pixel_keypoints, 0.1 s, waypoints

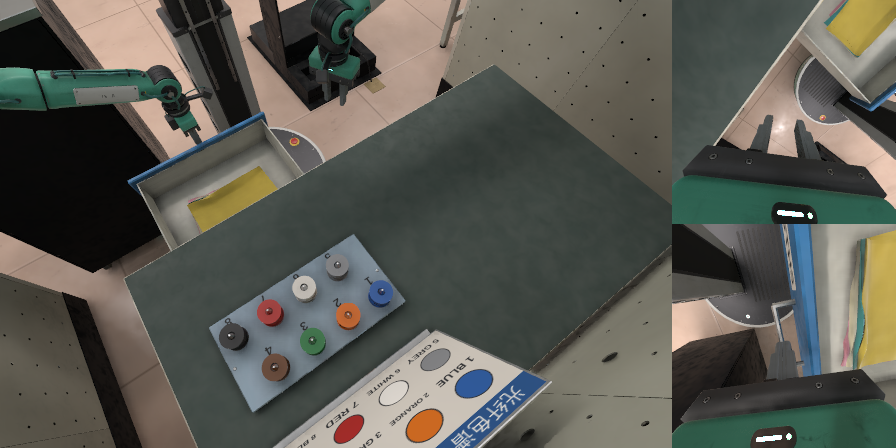R -431 -262 1079, 6 47 88, 56 72 -41, 0. L -2 -326 897, 2 43 90, -90 -39 20, 32. Base. Camera 1610, -2 -42 -91

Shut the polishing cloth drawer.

R344332497361370500364379496 L497251500489305500507315500 B500499500
